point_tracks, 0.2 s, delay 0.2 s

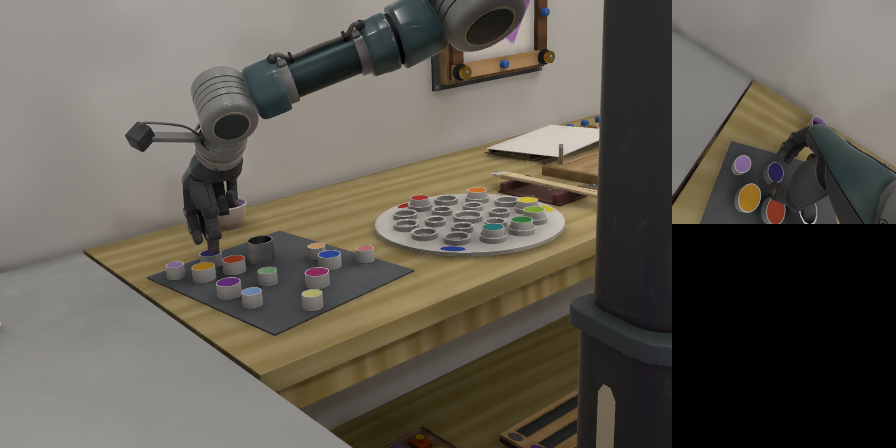R -178 20 1040, 7 95 31, -42 -25 87, 33, tips 15 23 124, 24 71 125, 7 71 125, -10 40 66, -21 39 59. Base. Camera 372, -7 -95 -31
0: (196.4, 152.8, 1.003)
1: (212.3, 242.7, 1.016)
2: (202.0, 232.4, 1.063)
3: (0.015, 0.023, 0.124)
4: (0.024, 0.071, 0.125)
5: (0.007, 0.071, 0.125)
6: (-0.010, 0.040, 0.066)
7: (-0.021, 0.039, 0.059)
base: (0.000, 0.000, 0.000)

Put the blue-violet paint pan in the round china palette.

0: (198.3, 162.6, 1.009)
1: (214.1, 251.8, 1.023)
2: (203.8, 241.2, 1.069)
5: (0.007, 0.072, 0.125)
6: (-0.010, 0.040, 0.065)
